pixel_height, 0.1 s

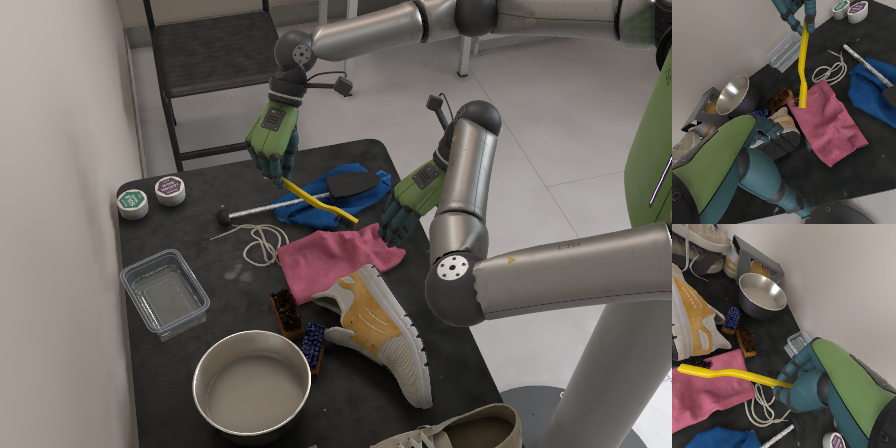R -94 911 921, 6 100 -4, -49 -1 -87, 0, tips 15 38 125, 16 57 126, 7 45 63, -10 43 57, -22 42 52. L 137 952 859, 7 100 5, 90 -8 42, 96, tips 15 12 123, 21 -106 124, 4 -106 125, -13 -107 122, -28 -103 103. Camera 1101, 0 75 67, 100 0 0

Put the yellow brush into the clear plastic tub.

R278179198500500500500t502520492i504480491m500500500r500500501l500500500 L414227178498503504500t500500500i500500500m500500500r500500500l500498499
